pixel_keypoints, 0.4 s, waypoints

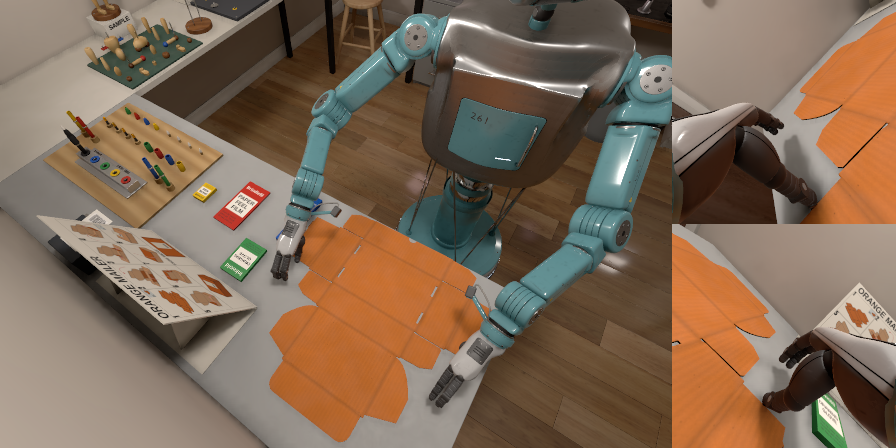R -119 113 925, -8 75 66, -44 56 -70, 53, tips 15 14 125, 21 82 126, 4 82 125. L 243 330 756, -15 71 69, 67 -44 60, 96, tips 16 12 123, 21 -106 124, 4 -106 125. Base. Camera 853, -5 -55 -83

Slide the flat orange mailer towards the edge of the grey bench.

R472484536477520535462548531t500496500i500500500m500499500 L649646542636662536613714539t499501500
